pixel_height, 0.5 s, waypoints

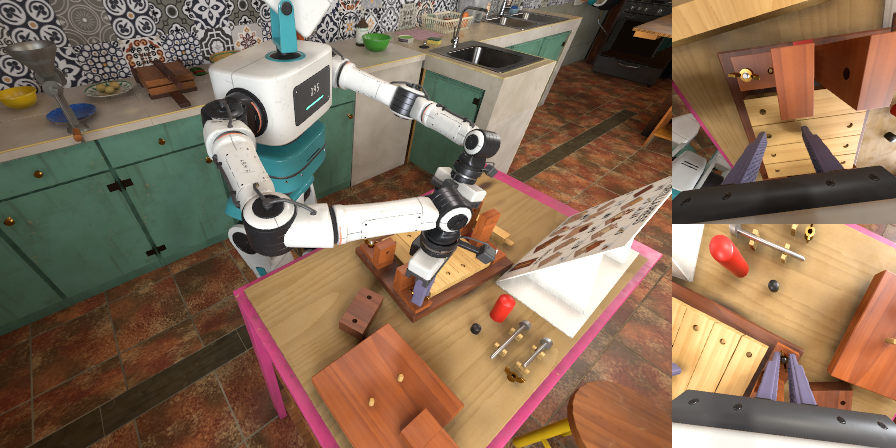R 199 610 421, 0 100 1, -65 1 -76, 15. L 273 607 630, -27 95 -15, 50 0 -86, 64. Base. Camera 678, 1 68 73, 100 -1 0

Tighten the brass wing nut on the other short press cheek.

R420291083500500500515 L433227085 B500500500
